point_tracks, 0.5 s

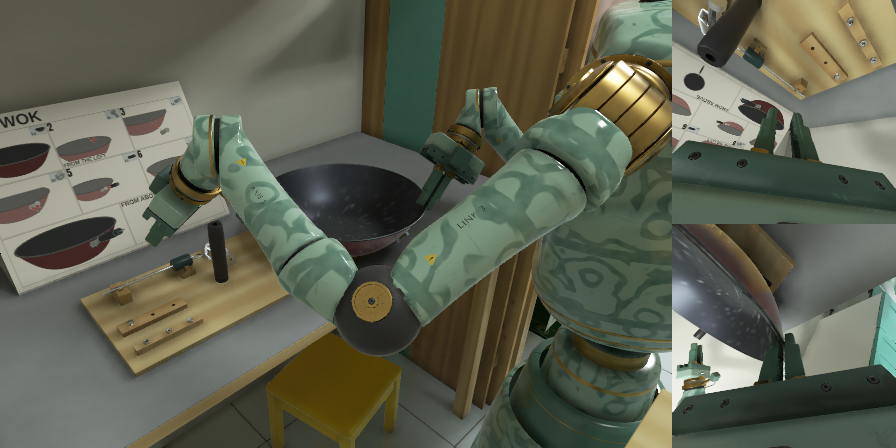R 170 -42 951, -52 85 -4, 82 52 23, 5. L -267 13 760, -58 53 62, -32 55 -77, 18. Base. Camera 537, 1 -87 -50
0: (457.4, 147.3, 0.956)
1: (419.7, 197.3, 0.948)
2: (429.9, 204.2, 0.954)
10: (190.6, 185.9, 0.686)
11: (151.4, 238.7, 0.745)
12: (166.4, 224.4, 0.775)
base: (0.000, 0.000, 0.000)

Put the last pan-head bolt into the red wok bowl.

0: (457.1, 147.5, 0.956)
1: (420.4, 198.1, 0.949)
2: (428.7, 203.7, 0.954)
10: (187.5, 254.5, 0.721)
11: (124.4, 305.8, 0.730)
12: (130.7, 289.6, 0.763)
